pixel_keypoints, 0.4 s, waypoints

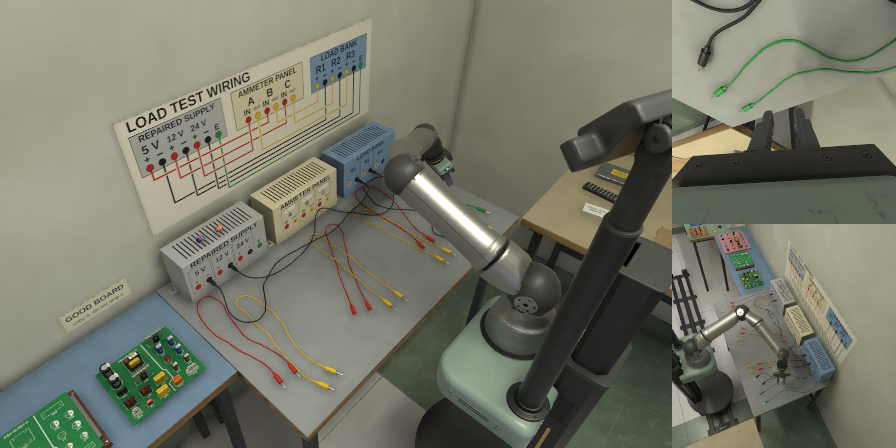R 367 -149 1590, 46 50 73, -40 -62 68, 26. Base. Camera 1868, -1 -74 -67

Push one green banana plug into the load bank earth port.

R618402519632451499632438500 B500500500
